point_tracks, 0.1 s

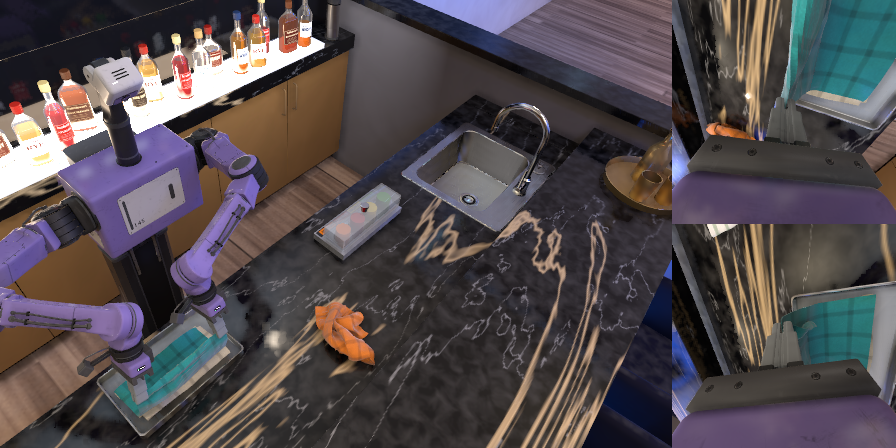R -453 396 1093, 3 91 42, -76 -25 60, 3. L -300 276 1225, 18 81 56, -74 -27 62, 3. Base. Camera 1261, 8 -68 -73
0: (127.8, 353.4, 1.043)
1: (141.3, 396.8, 1.087)
2: (136.3, 392.2, 1.100)
10: (203.4, 296.1, 1.158)
11: (216.3, 327.8, 1.232)
12: (221.4, 331.4, 1.218)
base: (0.000, 0.000, 0.000)

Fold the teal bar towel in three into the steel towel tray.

0: (129.8, 356.7, 1.046)
1: (143.7, 400.1, 1.089)
2: (138.7, 395.5, 1.103)
10: (205.0, 299.1, 1.161)
11: (218.5, 331.0, 1.233)
12: (223.0, 334.1, 1.221)
